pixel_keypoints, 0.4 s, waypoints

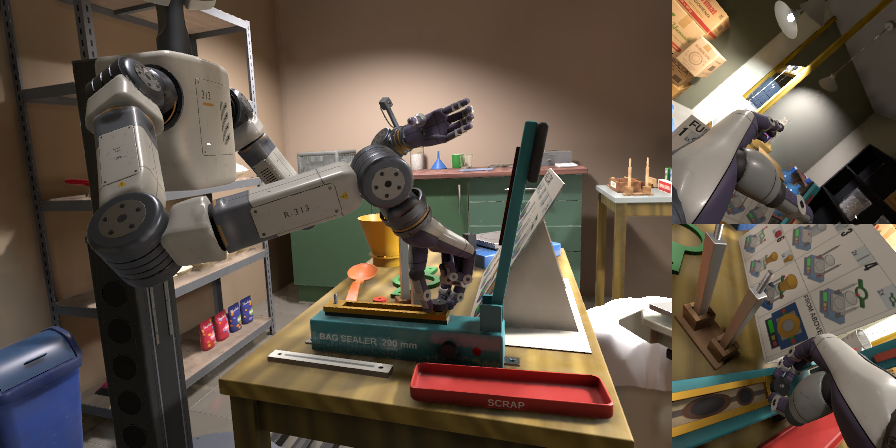R 152 115 701, 6 99 15, 87 -12 48, 17, tips 16 30 124, 24 61 125, 7 63 124, -10 40 61, -21 40 56. L 216 -233 988, -7 4 -100, -96 27 8, 96, tips 15 12 123, 21 -106 124, 4 -106 125, -13 -107 122, -28 -104 102. Base. Camera 317, -6 -99 -16

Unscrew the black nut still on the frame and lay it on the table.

R598493497598615499604609498t501528489i498487495m499486494r500501497l500501497 L594349500 B500500500
